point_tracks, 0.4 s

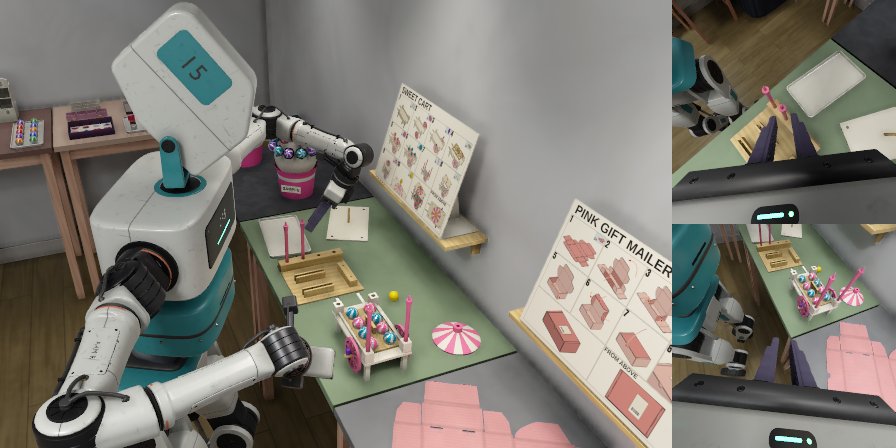R -56 275 1171, 9 32 94, 99 8 -12, 20. L -68 -1 1739, -49 68 54, 22 -50 83, 26. Base. Camera 1054, 1 -85 -52
0: (296.1, 360.6, 1.058)
1: (295.0, 366.5, 1.173)
2: (315.7, 368.8, 1.168)
10: (331.8, 192.4, 1.674)
11: (312.9, 218.5, 1.758)
12: (308.7, 226.6, 1.720)
base: (0.000, 0.000, 0.000)

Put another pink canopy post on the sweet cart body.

0: (296.2, 360.6, 1.057)
1: (295.1, 366.5, 1.173)
2: (315.8, 368.9, 1.168)
10: (324.9, 201.9, 1.694)
11: (306.5, 227.2, 1.778)
12: (302.2, 235.5, 1.740)
